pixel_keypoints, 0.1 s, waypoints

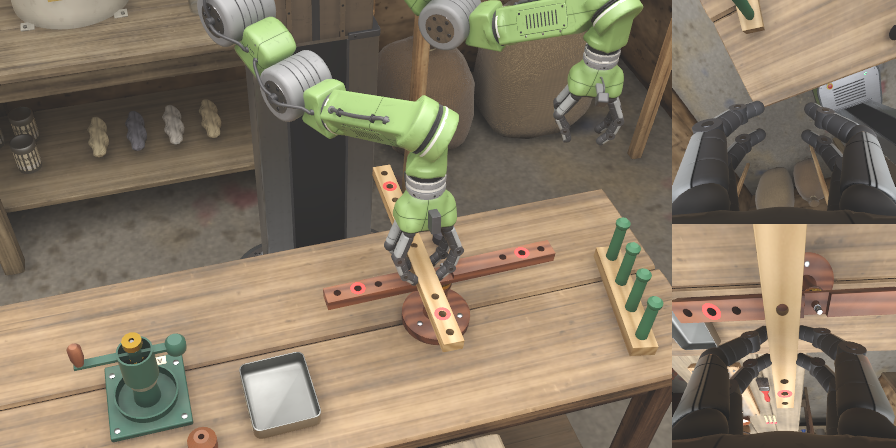R 139 70 1354, 4 82 58, 97 -16 17, 26, tips 19 -21 146, 18 20 145, -18 20 146, -18 -21 146. L 459 -172 1575, 1 74 67, -99 -9 11, 44, tips 18 30 147, 18 -30 146, -18 -30 146, -18 30 146. Base. Camera 2003, 0 -69 -72

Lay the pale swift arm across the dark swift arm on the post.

R594478502584574502602568501t500524490i500466483m500466483r500535483 L756278500725359500763363500i500500500m500500500r500500500 B500500500
